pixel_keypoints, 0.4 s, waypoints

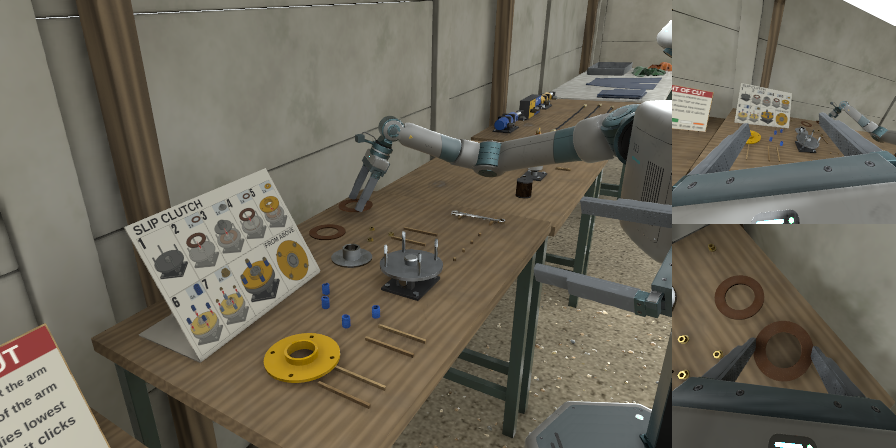R 67 -74 1652, -41 86 29, -15 -38 91, 103. L 309 20 670, -68 -19 71, 64 -63 44, 128. Base. Camera 628, -5 -92 -39

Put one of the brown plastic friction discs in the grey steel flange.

R549408402544473397524457392 L835552500753469500705577500 B500500500
